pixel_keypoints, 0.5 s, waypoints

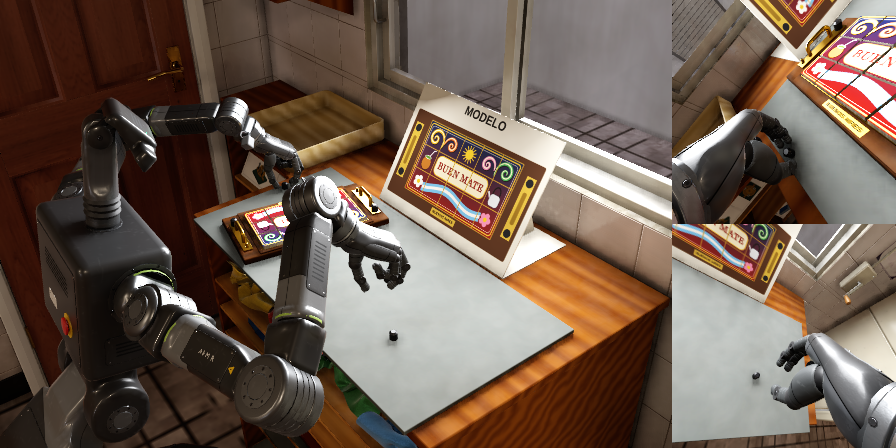R 72 101 1262, 7 84 54, 96 -20 18, 29, tips 15 25 124, 24 69 125, 6 69 125, -10 40 66, -21 39 59. L -131 -106 1834, 7 84 54, -96 19 -18, 26, tips 15 -26 125, 24 -67 126, 6 -67 125, -10 -40 66, -21 -40 59. Base. Camera 1811, -7 -84 -54

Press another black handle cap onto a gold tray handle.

R537499500526590499554579501t500501500i500500500m500500500r500500500l500500500 L443373500443438501452435499t500491500i500512500m500510500r500500500l500500499 B500500500
